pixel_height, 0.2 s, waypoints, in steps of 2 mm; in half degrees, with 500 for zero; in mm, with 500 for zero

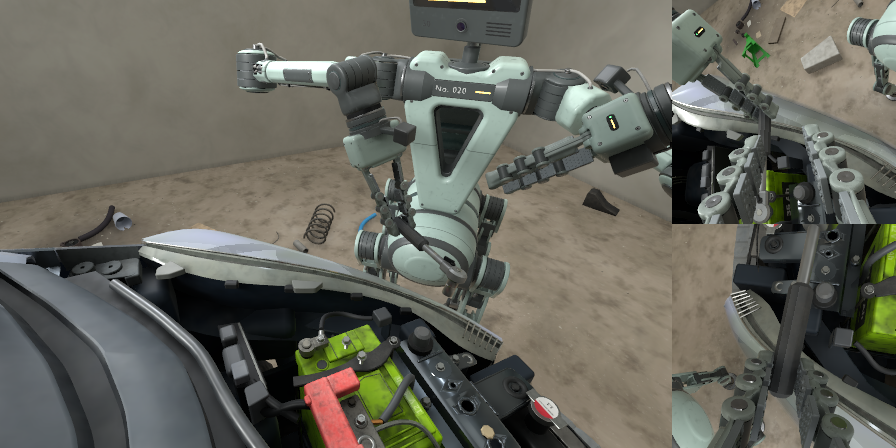R 112 341 507, 35 89 -28, -89 23 -40, 19. L 249 234 457, -61 67 42, 78 42 46, 34. Camera 1265, 1 57 82, 100 -1 0

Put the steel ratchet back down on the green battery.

R377255440471516540481 L508179515500500500500
